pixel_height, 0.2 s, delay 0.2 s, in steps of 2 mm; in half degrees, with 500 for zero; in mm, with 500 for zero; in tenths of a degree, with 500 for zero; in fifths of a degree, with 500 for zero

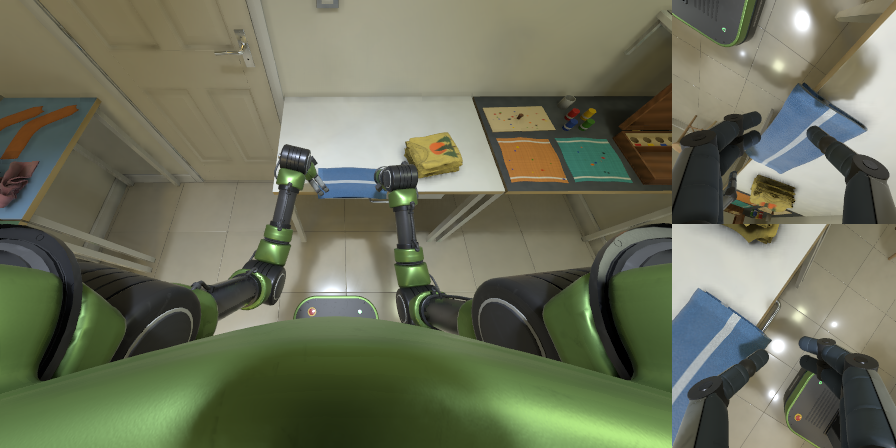R 208 732 455, 33 93 15, 63 -10 -77, 33, tips 0 -26 145, 12 24 147, -12 24 147. L -61 722 483, 37 93 1, -43 16 89, 50, tips 0 34 145, 12 -33 147, -12 -33 147. Base. Head 0 66. Camera 1602, 0 91 40, 100 0 0

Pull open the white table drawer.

R392198427506471474499t500500500i500500500m500500500 L320186439494466475501t500500500i500500500m500500500
